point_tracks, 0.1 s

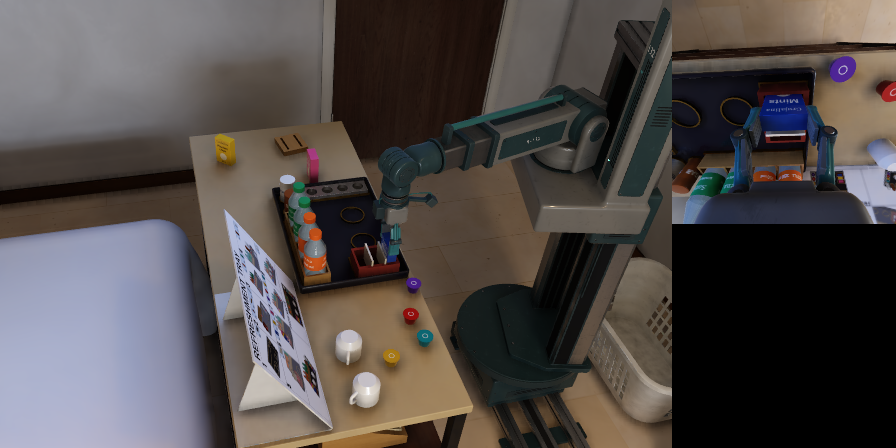R 133 43 1688, -3 76 65, 24 64 -73, 54. Base. Camera 1225, 4 -75 -66
0: (393.0, 202.9, 1.610)
1: (384.3, 230.7, 1.715)
2: (393.2, 250.6, 1.661)
base: (0.000, 0.000, 0.000)

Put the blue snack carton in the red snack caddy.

0: (392.8, 203.2, 1.610)
1: (383.5, 229.2, 1.721)
2: (394.0, 252.8, 1.657)
